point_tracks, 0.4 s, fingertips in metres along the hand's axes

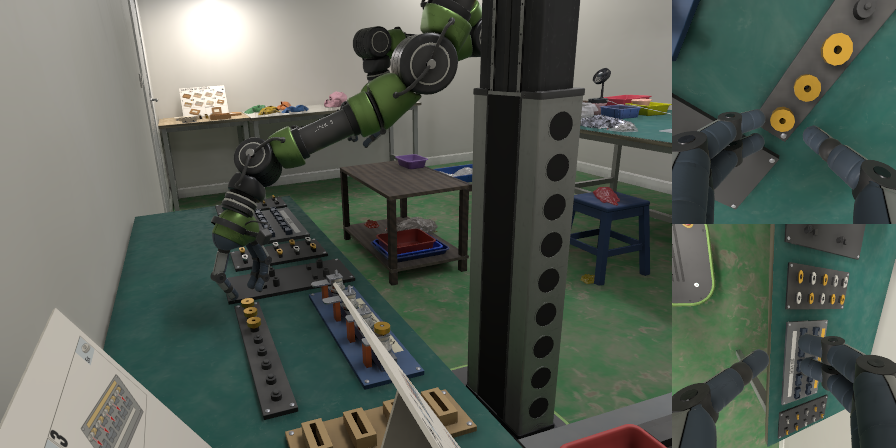R 63 -221 1293, -37 93 8, -81 -28 -52, 26, tips 0 -22 145, 12 21 147, -12 21 147. L -173 119 945, 8 94 32, -68 29 -68, 32, tips 0 25 146, 12 -24 147, -12 -24 147. Base. Camera 450, -6 -95 -31
0: (377.0, 93.3, 1.284)
1: (366.3, 140.6, 1.305)
2: (352.4, 134.0, 1.281)
3 thumb: (0.000, -0.022, 0.145)
4 index: (0.012, 0.021, 0.147)
5 middle: (-0.012, 0.021, 0.147)
10: (234.3, 226.2, 0.907)
11: (231.9, 291.5, 0.928)
12: (254.2, 281.1, 0.963)
13 thumb: (0.000, 0.025, 0.146)
14 index: (0.012, -0.024, 0.147)
15 middle: (-0.012, -0.024, 0.147)
base: (0.000, 0.000, 0.000)

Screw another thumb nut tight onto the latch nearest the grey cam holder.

0: (377.1, 93.2, 1.284)
1: (366.4, 140.5, 1.305)
2: (352.6, 134.0, 1.281)
4 index: (0.012, 0.020, 0.147)
10: (234.7, 227.3, 0.906)
11: (232.3, 292.4, 0.928)
12: (254.5, 281.9, 0.964)
14 index: (0.012, -0.024, 0.146)
15 middle: (-0.012, -0.025, 0.147)
